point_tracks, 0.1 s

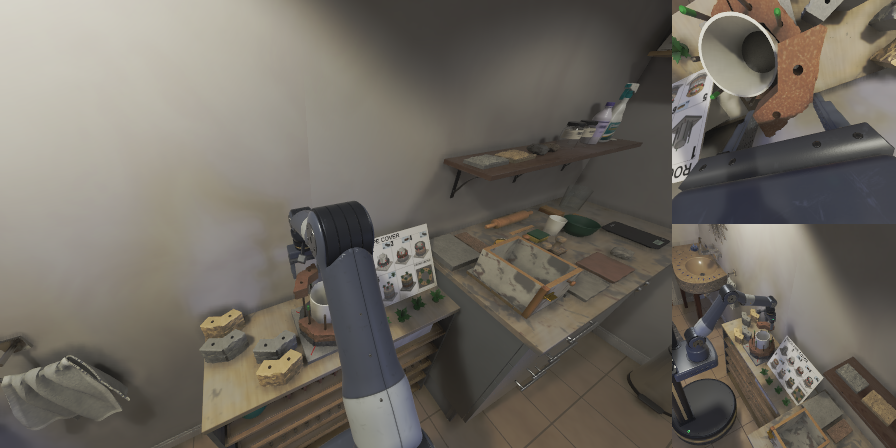R -105 172 814, 0 83 55, -94 18 -28, 78. Base. Camera 829, 0 -84 -54
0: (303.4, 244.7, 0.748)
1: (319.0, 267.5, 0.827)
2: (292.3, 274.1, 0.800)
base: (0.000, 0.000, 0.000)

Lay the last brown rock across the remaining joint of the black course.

0: (303.3, 247.3, 0.754)
1: (316.5, 270.3, 0.831)
2: (294.5, 275.8, 0.808)
